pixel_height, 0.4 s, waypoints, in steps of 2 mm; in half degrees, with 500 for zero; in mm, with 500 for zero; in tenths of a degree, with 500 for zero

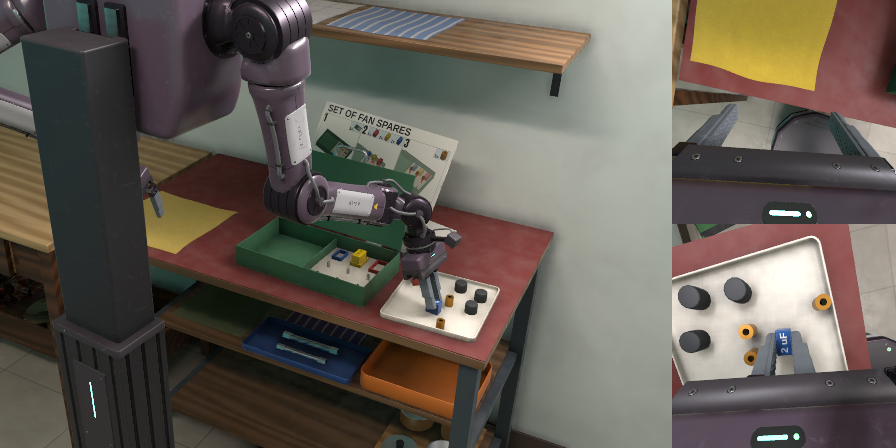R 236 890 1357, 27 94 -19, -57 0 -82, 17. L -435 785 1558, 12 93 34, 95 0 -32, 110. Base. Camera 1702, 1 46 89, 100 -3 0

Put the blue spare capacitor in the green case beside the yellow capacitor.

R430280431500501500483 L135206458 B500500500
